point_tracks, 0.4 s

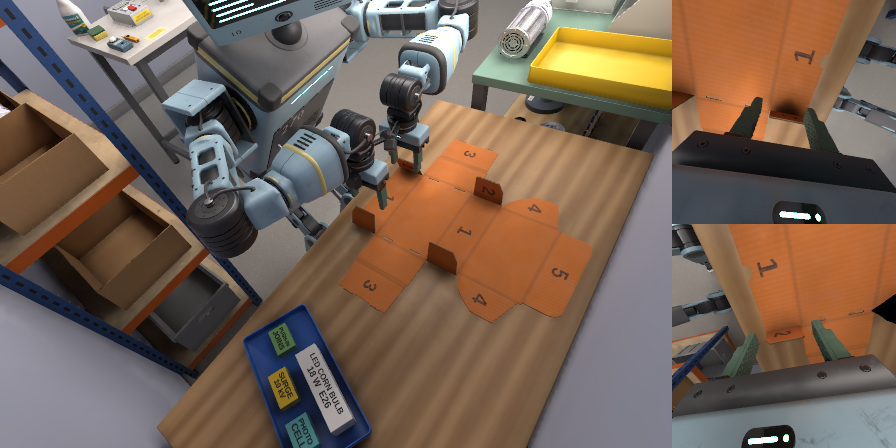R 79 -64 899, 22 59 78, 76 39 -51, 75. L 180 -158 956, 20 60 78, -77 -40 50, 58. Base. Camera 776, -20 -59 -78
0: (359.2, 161.1, 0.806)
1: (352.3, 189.8, 0.924)
2: (383.8, 203.6, 0.875)
10: (402.2, 124.4, 0.862)
11: (392.0, 157.0, 0.976)
12: (418.1, 166.6, 0.936)
base: (0.000, 0.000, 0.000)

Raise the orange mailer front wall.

0: (351.5, 168.0, 0.793)
1: (340.9, 194.8, 0.919)
2: (384.2, 213.7, 0.850)
10: (418.6, 154.6, 0.830)
11: (399.0, 181.7, 0.953)
12: (441.3, 198.9, 0.894)
